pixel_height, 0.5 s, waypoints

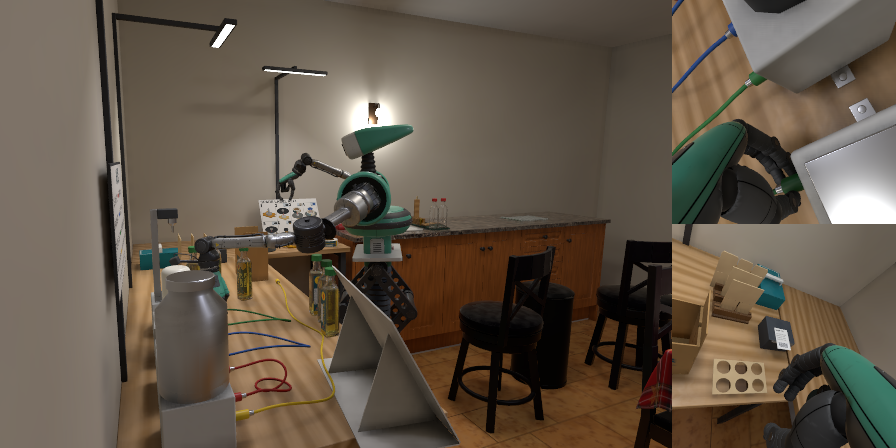R -252 197 2218, 0 100 -1, -99 0 15, 31, tips 15 24 124, 24 70 125, 6 70 125, -10 40 66, -21 39 60. L -409 492 1371, -21 87 45, -51 -49 70, 11, tips 15 -33 124, 24 -59 125, 7 -59 125, -10 -43 56, -22 -42 51. Base. Camera 547, 0 15 99, 100 -1 0

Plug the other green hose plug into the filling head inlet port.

R285197350499500500501t500500500i500500500m500500500r500500500l500500499 L205310056500500500489t503480493i497512496m499508497r500499500l501500500 B500500500
